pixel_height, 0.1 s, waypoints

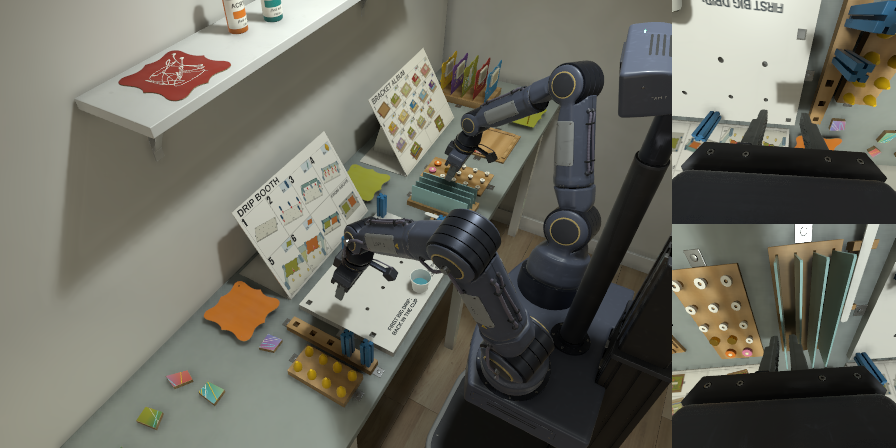R 301 1015 1257, -21 97 14, -55 0 -84, 14. L -36 981 793, -22 96 15, -55 1 -84, 46. Base. Camera 1097, -4 69 72, 100 6 0

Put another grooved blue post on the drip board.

R450174082 L345305116499500499500 B500500500
